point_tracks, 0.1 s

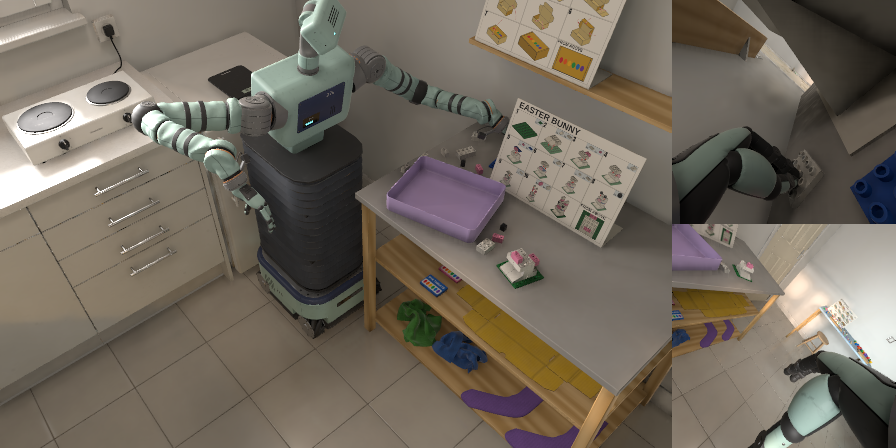R -208 -12 1584, 5 71 70, 76 43 -49, 81, tips 13 -10 103, 18 89 104, 3 90 105. L 658 -245 2040, 41 79 44, -74 0 68, 0, tips 12 -36 104, 18 -42 105, 4 -41 105. Base. Camera 1298, -5 -72 -70
0: (252.0, 185.1, 1.500)
1: (245.8, 210.9, 1.609)
2: (271.5, 226.7, 1.559)
3: (0.013, -0.010, 0.103)
4: (0.018, 0.089, 0.104)
5: (0.003, 0.090, 0.105)
10: (513.5, 123.1, 1.987)
11: (520.3, 153.2, 2.047)
12: (525.8, 152.8, 2.034)
13: (0.012, -0.036, 0.104)
14: (0.018, -0.042, 0.105)
15: (0.004, -0.041, 0.105)
base: (0.000, 0.000, 0.000)

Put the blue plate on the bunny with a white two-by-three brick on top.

0: (252.0, 185.0, 1.500)
1: (245.8, 210.8, 1.609)
2: (271.5, 226.6, 1.559)
10: (507.0, 120.4, 1.999)
11: (513.2, 150.1, 2.062)
12: (518.7, 149.6, 2.050)
13: (0.013, -0.045, 0.100)
14: (0.017, -0.035, 0.102)
15: (0.004, -0.038, 0.103)
